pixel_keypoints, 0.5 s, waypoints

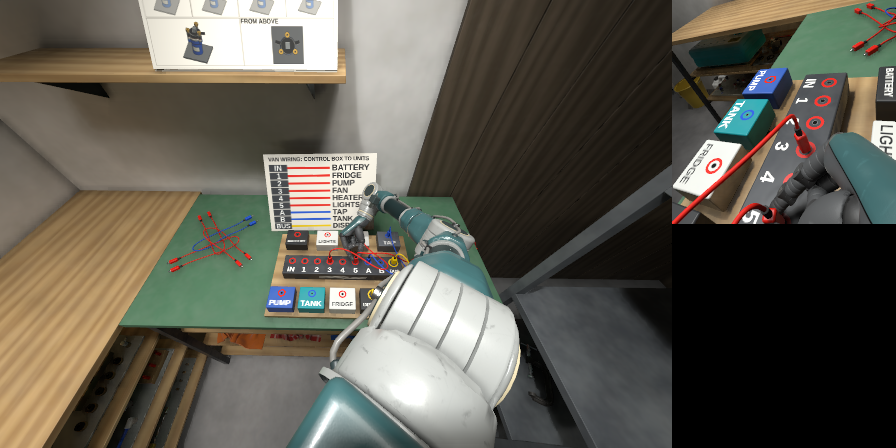R 62 109 753, 15 99 -4, -99 16 5, 1, tips 15 34 124, 18 55 125, 7 45 63, -10 44 56, -22 42 51. Base. Head -54 49. Camera 1521, 0 -65 -76

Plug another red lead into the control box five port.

R513491492522543499512545501t501491500i498514500m499499511r500497510l501497509 B500500500
